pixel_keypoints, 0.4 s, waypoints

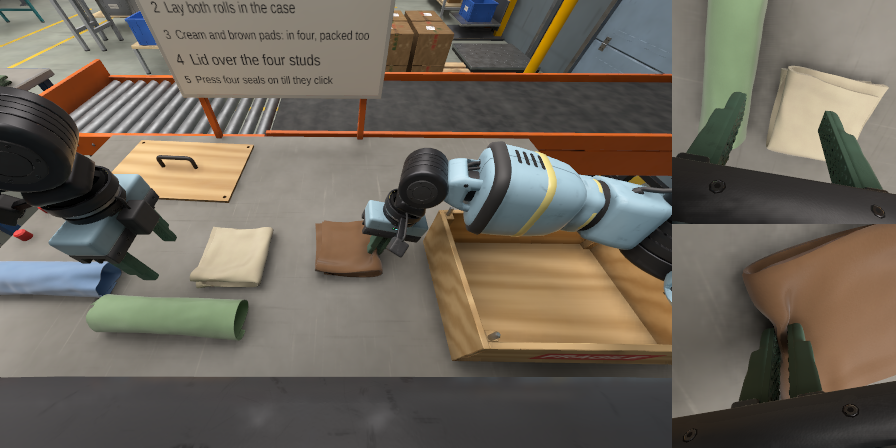R 87 53 529, -23 59 78, -97 -17 -16, 8. L -286 48 385, 0 59 81, 1 -81 59, 60. Base. Head 0 53. Camera 479, 0 -60 -80

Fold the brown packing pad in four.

R562484498548536501530532497 L266469505334510504312575506 B500500500 E498500
